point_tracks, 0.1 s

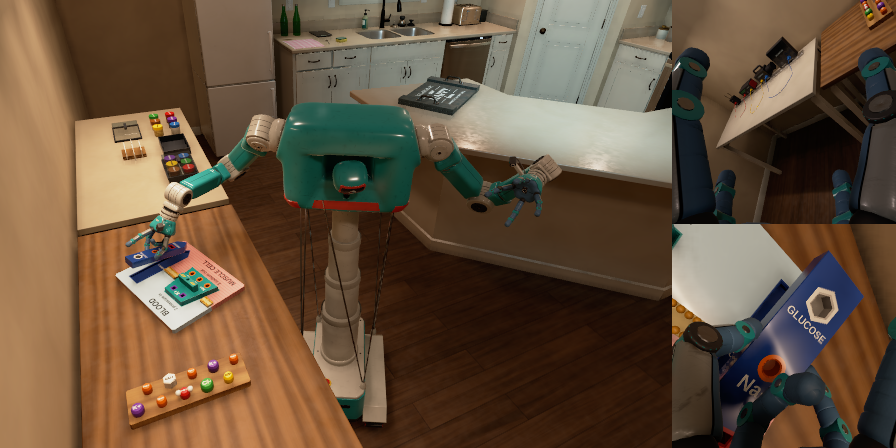R -620 94 1510, -44 90 5, -75 -39 53, 43, tips 0 -31 124, 94 0 110, 0 26 124, 17 0 79. L 491 -57 1249, -68 51 -52, -72 -38 57, 126, tips 0 73 123, 73 0 123, 0 -73 123, -73 0 123. Base. Camera 1904, 3 -82 -57
0: (166.0, 218.8, 1.504)
1: (156.1, 254.8, 1.493)
2: (146.2, 246.9, 1.527)
3: (0.000, -0.031, 0.124)
4: (0.094, 0.000, 0.110)
5: (0.000, 0.026, 0.124)
6: (0.017, 0.000, 0.079)
10: (530.6, 182.4, 1.312)
11: (486.9, 193.3, 1.291)
12: (536.7, 212.1, 1.208)
13: (0.000, 0.073, 0.123)
14: (0.073, 0.000, 0.123)
15: (0.000, -0.073, 0.123)
16: (-0.073, 0.000, 0.123)
base: (0.000, 0.000, 0.000)

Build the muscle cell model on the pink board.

0: (166.1, 218.7, 1.503)
1: (155.0, 253.9, 1.496)
2: (147.4, 247.7, 1.522)
3: (0.000, -0.019, 0.121)
5: (0.000, 0.010, 0.119)
6: (0.017, 0.000, 0.080)
10: (530.7, 182.5, 1.312)
11: (487.0, 193.4, 1.291)
12: (536.8, 212.2, 1.208)
